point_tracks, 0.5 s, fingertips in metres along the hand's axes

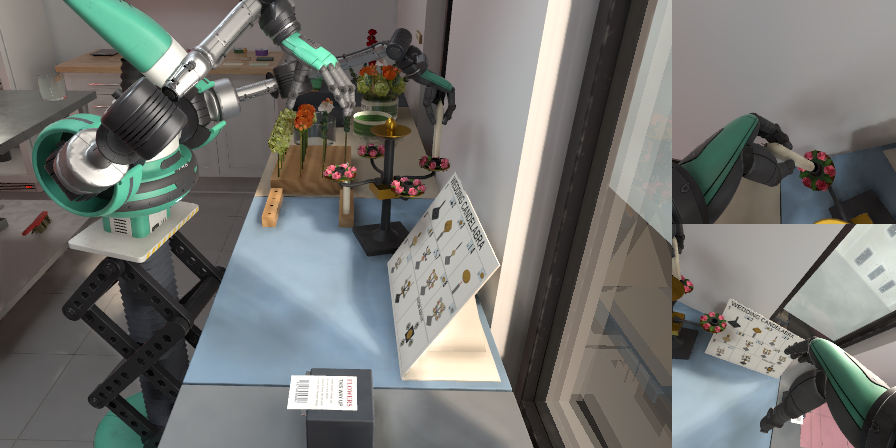R -33 -230 1029, -1 89 46, 97 12 -20, 96, tips 15 -12 123, 21 106 124, 4 106 125, -13 107 122, -28 104 102. L 268 -273 1391, 5 89 45, -97 15 -21, 12, tips 15 -34 124, 23 -61 125, 6 -60 124, -11 -43 56, -22 -42 50. Base. Camera 743, 1 -89 -46
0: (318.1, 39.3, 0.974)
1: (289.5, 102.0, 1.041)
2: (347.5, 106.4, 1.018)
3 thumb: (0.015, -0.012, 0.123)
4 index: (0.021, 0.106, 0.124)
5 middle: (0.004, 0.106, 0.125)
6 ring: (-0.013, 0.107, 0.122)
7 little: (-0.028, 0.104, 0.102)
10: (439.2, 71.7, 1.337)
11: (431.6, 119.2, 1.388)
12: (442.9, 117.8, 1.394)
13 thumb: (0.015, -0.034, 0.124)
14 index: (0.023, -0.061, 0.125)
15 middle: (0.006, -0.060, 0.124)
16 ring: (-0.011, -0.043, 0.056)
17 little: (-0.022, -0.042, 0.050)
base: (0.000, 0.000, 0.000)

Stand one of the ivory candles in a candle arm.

0: (318.0, 39.4, 0.974)
1: (289.5, 102.0, 1.041)
2: (347.4, 106.4, 1.018)
10: (438.7, 73.7, 1.335)
11: (433.2, 120.9, 1.387)
12: (440.3, 120.0, 1.391)
13 thumb: (0.017, -0.052, 0.118)
14 index: (0.022, -0.051, 0.122)
15 middle: (0.006, -0.051, 0.120)
16 ring: (-0.011, -0.044, 0.055)
